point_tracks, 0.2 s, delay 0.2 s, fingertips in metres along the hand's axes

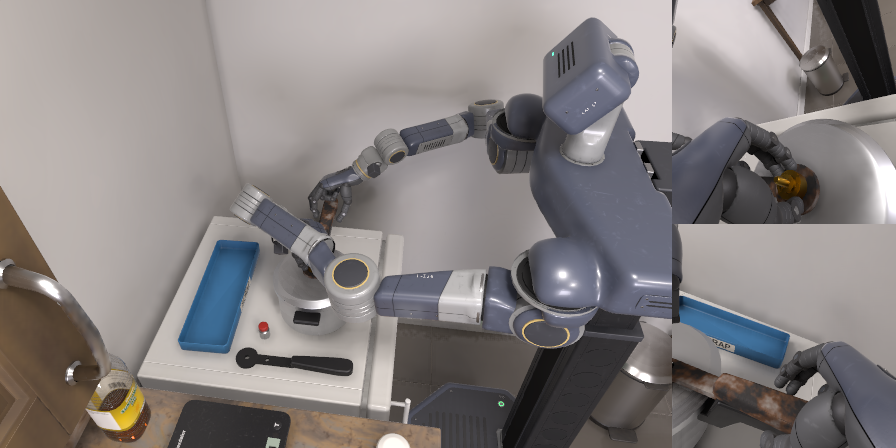R -20 -24 1325, -20 89 40, -97 -24 3, 44, tips 15 17 124, 24 76 126, 6 77 125, -10 40 66, -21 39 60. L -52 91 1192, 3 73 69, -93 27 -24, 23, tips 15 -27 124, 24 -65 125, 7 -65 126, -10 -40 66, -22 -39 59. Base. Camera 1894, -2 -73 -68
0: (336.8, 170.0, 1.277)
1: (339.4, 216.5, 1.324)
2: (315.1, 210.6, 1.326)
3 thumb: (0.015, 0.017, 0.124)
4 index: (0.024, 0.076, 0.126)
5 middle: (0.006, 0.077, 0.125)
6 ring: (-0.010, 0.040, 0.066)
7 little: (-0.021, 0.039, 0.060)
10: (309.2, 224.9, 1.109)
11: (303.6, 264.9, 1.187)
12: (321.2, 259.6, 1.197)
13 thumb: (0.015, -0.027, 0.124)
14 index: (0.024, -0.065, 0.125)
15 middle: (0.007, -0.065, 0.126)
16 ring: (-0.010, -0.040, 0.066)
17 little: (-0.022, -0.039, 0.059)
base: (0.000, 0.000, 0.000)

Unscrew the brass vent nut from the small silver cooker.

0: (336.7, 170.0, 1.277)
1: (339.2, 216.5, 1.324)
2: (315.1, 210.6, 1.326)
4 index: (0.024, 0.076, 0.125)
7 little: (-0.021, 0.039, 0.059)
10: (309.1, 225.6, 1.109)
11: (307.9, 265.9, 1.185)
12: (316.1, 260.1, 1.198)
13 thumb: (0.017, -0.046, 0.119)
14 index: (0.022, -0.056, 0.122)
15 middle: (0.006, -0.055, 0.122)
16 ring: (-0.010, -0.040, 0.060)
17 little: (-0.020, -0.040, 0.055)
